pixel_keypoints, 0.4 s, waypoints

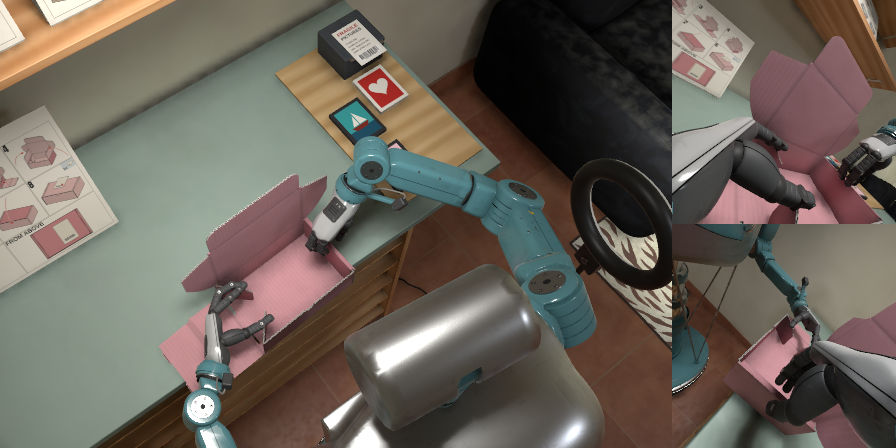R -9 37 1403, -2 42 91, -76 58 -28, 24, tips 15 28 125, 21 67 126, 4 66 126. L -162 159 1355, 75 -50 45, 64 72 -26, 73, tips 20 -6 127, 21 -90 128, 11 -98 125. Base. Camera 2191, 3 -43 -90

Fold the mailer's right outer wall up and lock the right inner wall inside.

R499483498508510498493527500t500500499i500500500m500500499 L366674506432651504402594507t495502499i500496499m494502500 B500500500
